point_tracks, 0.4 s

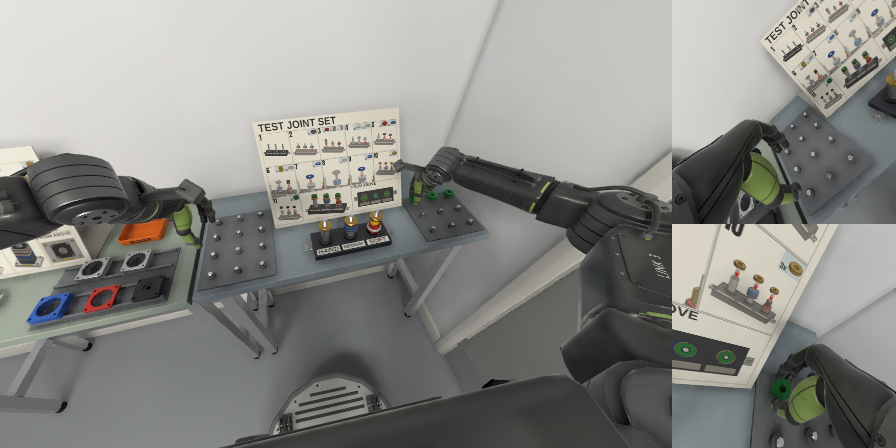R 261 -87 743, 1 67 74, 18 -73 66, 25, tips 15 25 124, 24 64 126, 6 66 125, -10 40 65, -21 39 59. L -281 12 470, 0 66 75, 9 75 -66, 53, tips 15 -13 124, 24 -81 126, 6 -81 125, -10 -40 66, -21 -39 59. Base. Head -10 48. Camera 1328, 0 -67 -75
0: (424.3, 165.7, 0.654)
1: (414.1, 201.3, 0.728)
2: (413.5, 192.5, 0.758)
3: (0.015, 0.025, 0.124)
4: (0.024, 0.064, 0.126)
5: (0.006, 0.066, 0.125)
6: (-0.010, 0.040, 0.065)
7: (-0.021, 0.039, 0.059)
10: (169.3, 183.5, 0.380)
11: (195.7, 242.9, 0.446)
12: (206.2, 216.2, 0.494)
13: (0.015, -0.013, 0.124)
14: (0.024, -0.081, 0.126)
15: (0.006, -0.081, 0.125)
16: (-0.010, -0.040, 0.066)
17: (-0.021, -0.039, 0.059)
base: (0.000, 0.000, 0.000)
head: (-0.174, 0.839)

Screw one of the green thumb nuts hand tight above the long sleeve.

0: (429.2, 152.1, 0.620)
1: (417.9, 189.3, 0.699)
2: (417.3, 183.6, 0.718)
3: (0.016, 0.041, 0.121)
4: (0.023, 0.056, 0.124)
5: (0.006, 0.060, 0.123)
6: (-0.010, 0.040, 0.061)
7: (-0.020, 0.040, 0.055)
10: (169.1, 183.6, 0.380)
11: (195.7, 243.0, 0.446)
12: (206.2, 216.2, 0.494)
